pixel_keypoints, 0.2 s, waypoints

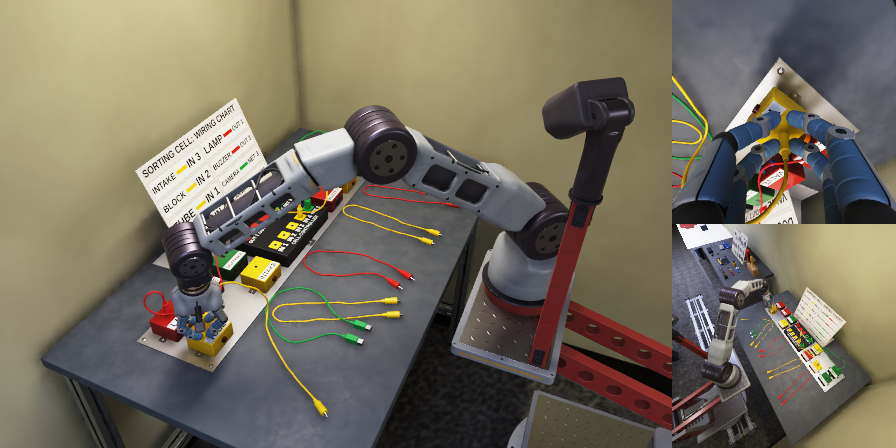R -276 212 1168, -7 66 75, -96 16 -23, 5, tips 18 -10 146, 18 11 147, -18 12 147, -18 -11 146. Base. Camera 930, -2 -80 -60

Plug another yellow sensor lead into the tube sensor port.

R361602504372649503363653504t500500500i500499500m500472486r500526488 B500500500
